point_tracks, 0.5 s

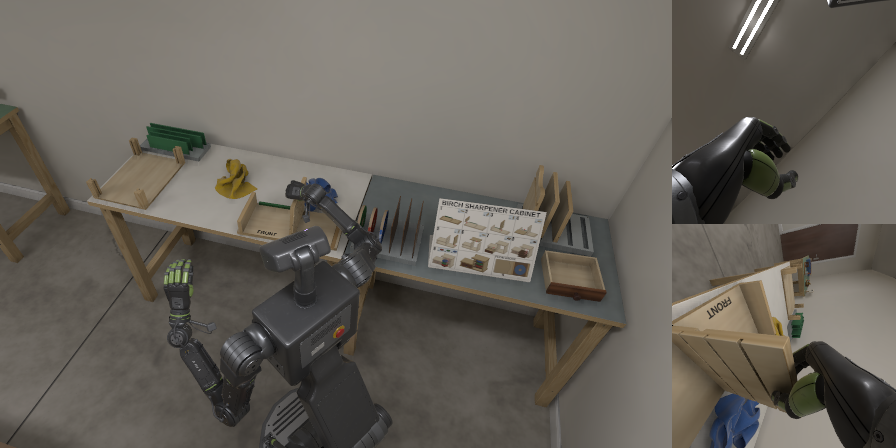R -162 -120 1974, 11 1 99, -97 -21 11, 12, tips 16 32 124, 24 59 125, 6 59 125, -10 43 56, -22 42 51. L -472 135 1474, 5 -87 50, -2 50 87, 28, tips 15 -25 124, 22 -69 125, 4 -69 125, -13 -69 122, -28 -71 110. Base. Camera 1528, 1 -70 -71
0: (291.4, 192.9, 1.855)
1: (300.8, 195.7, 1.972)
2: (293.5, 194.2, 1.976)
3: (0.016, 0.032, 0.124)
4: (0.024, 0.059, 0.125)
5: (0.006, 0.059, 0.125)
6: (-0.010, 0.043, 0.056)
7: (-0.022, 0.042, 0.051)
10: (179.6, 300.7, 1.415)
11: (189.6, 268.2, 1.495)
12: (185.7, 261.9, 1.453)
13: (0.015, -0.025, 0.124)
14: (0.022, -0.069, 0.125)
15: (0.004, -0.069, 0.125)
16: (-0.013, -0.069, 0.122)
17: (-0.028, -0.071, 0.110)
base: (0.000, 0.000, 0.000)

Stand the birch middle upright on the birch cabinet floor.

0: (285.7, 192.3, 1.859)
1: (295.0, 195.1, 1.976)
2: (290.6, 194.3, 1.979)
3: (0.016, 0.055, 0.116)
4: (0.021, 0.048, 0.121)
5: (0.005, 0.048, 0.119)
7: (-0.021, 0.042, 0.051)
10: (179.4, 300.9, 1.415)
11: (189.4, 268.3, 1.495)
12: (185.5, 262.0, 1.453)
